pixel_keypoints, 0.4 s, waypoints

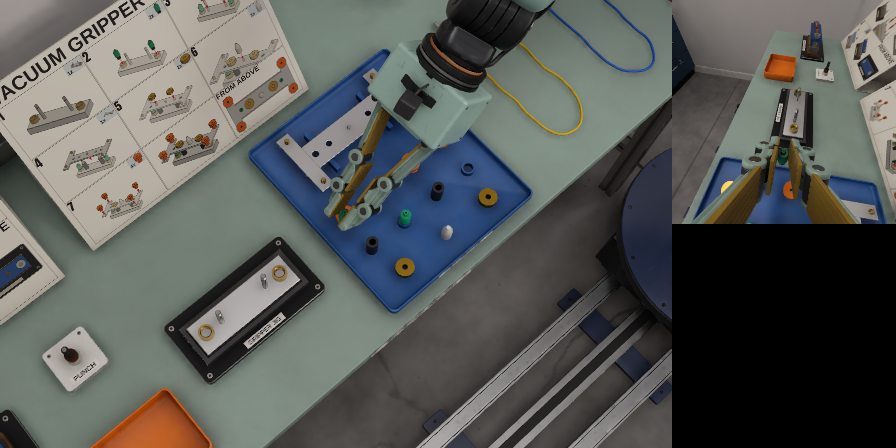R 16 -22 1250, -50 70 51, -68 -68 26, 16. Base. Camera 1301, 0 -36 -93

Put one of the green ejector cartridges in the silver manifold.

R491439485449541487440526483 B500500500
